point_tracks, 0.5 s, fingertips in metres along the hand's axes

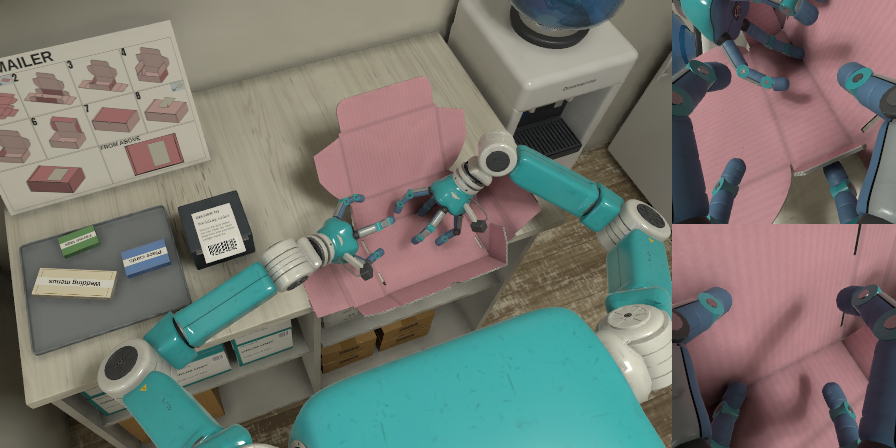R 169 2 1183, -58 61 54, -78 -60 -15, 92, tips 0 -52 123, 53 0 124, 0 53 123, -52 0 123. L 62 4 1111, 68 -30 67, 35 93 7, 92, tips 0 53 123, 53 0 123, 0 -53 123, -54 0 123. Base. Camera 1901, 2 -52 -85
0: (460.3, 185.0, 1.118)
1: (440.1, 240.4, 1.191)
2: (397.7, 206.9, 1.174)
3 thumb: (0.000, -0.052, 0.123)
4 index: (0.053, 0.000, 0.124)
5 middle: (0.000, 0.053, 0.123)
6 ring: (-0.052, 0.000, 0.123)
10: (324.4, 245.9, 1.030)
11: (378.4, 252.8, 1.115)
12: (357.8, 197.2, 1.107)
13 thumb: (0.000, 0.053, 0.123)
14 index: (0.053, 0.000, 0.123)
15 middle: (0.000, -0.053, 0.123)
16 ring: (-0.054, 0.000, 0.123)
base: (0.000, 0.000, 0.000)

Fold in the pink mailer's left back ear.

0: (459.5, 188.1, 1.127)
1: (439.6, 243.5, 1.199)
2: (396.9, 209.5, 1.182)
3 thumb: (0.000, -0.054, 0.124)
6 ring: (-0.056, 0.000, 0.123)
10: (346.4, 230.2, 1.062)
11: (397.5, 238.3, 1.146)
12: (377.4, 184.0, 1.139)
16 ring: (-0.051, 0.000, 0.123)
